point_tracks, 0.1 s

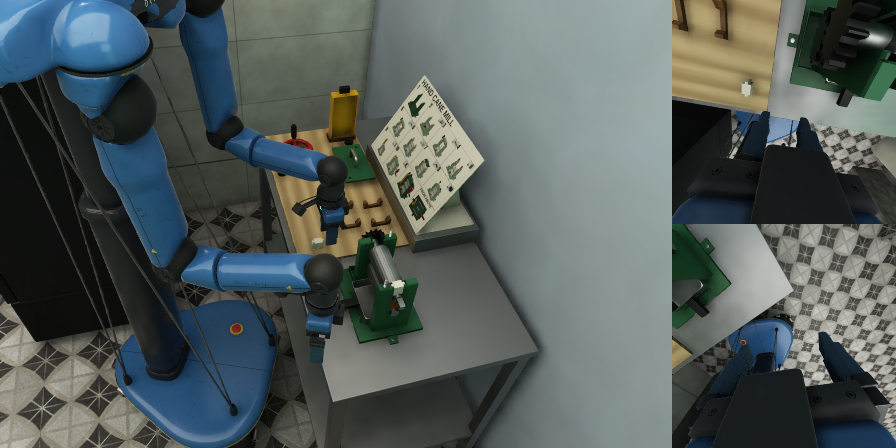R -35 243 1177, -6 68 73, -12 72 -68, 94. L -20 26 1450, -5 67 74, 28 72 -63, 40. Base. Camera 1253, 6 -68 -73
0: (321.0, 304.0, 1.089)
1: (322.3, 313.5, 1.216)
2: (315.0, 359.1, 1.139)
10: (329.5, 201.2, 1.361)
11: (330.6, 241.2, 1.431)
12: (324.6, 224.6, 1.469)
base: (0.000, 0.000, 0.000)

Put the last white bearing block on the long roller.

0: (321.0, 304.6, 1.089)
1: (322.3, 313.9, 1.216)
2: (315.1, 359.7, 1.138)
10: (329.6, 201.6, 1.361)
11: (330.6, 241.5, 1.430)
12: (324.6, 224.8, 1.469)
base: (-0.007, 0.016, 0.000)
